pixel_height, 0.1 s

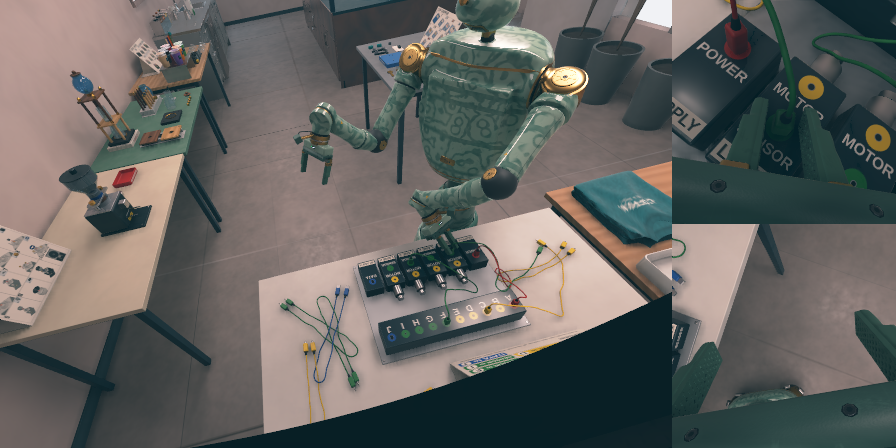R -170 677 883, -30 91 -29, -70 0 72, 110. L 308 916 675, 47 68 -57, -77 0 -64, 27. Base. Camera 985, -9 73 68, 99 13 0

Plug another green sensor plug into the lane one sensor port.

R313174308 L450247069500500500505 B500500500
